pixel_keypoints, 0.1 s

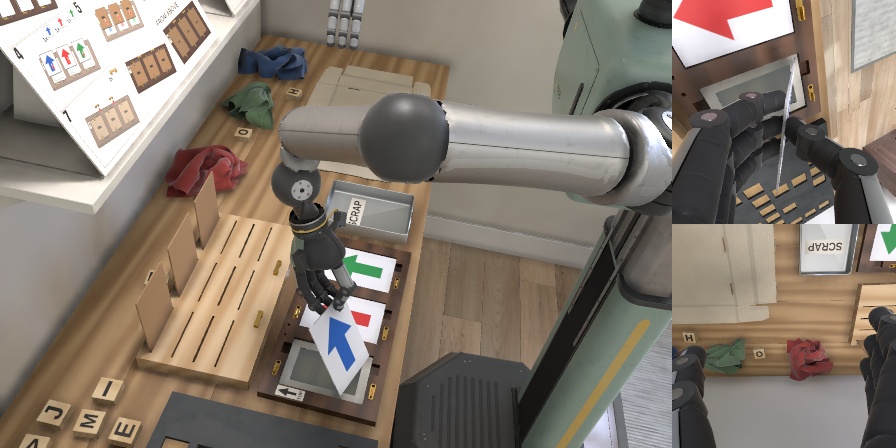R 24 -410 1255, -7 73 68, -15 67 -73, 126, tips 0 -75 145, 23 74 147, 0 74 147, -23 74 147. L -4 133 1047, 24 84 48, 81 9 -58, 0, tips 0 8 144, 23 -7 146, 0 -7 146, -23 -7 146. Base. Camera 963, 8 -73 -68

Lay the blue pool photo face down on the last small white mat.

R516126500 L477537499501622501491620501t500487493i500506497m500509496r500507497 B500500500
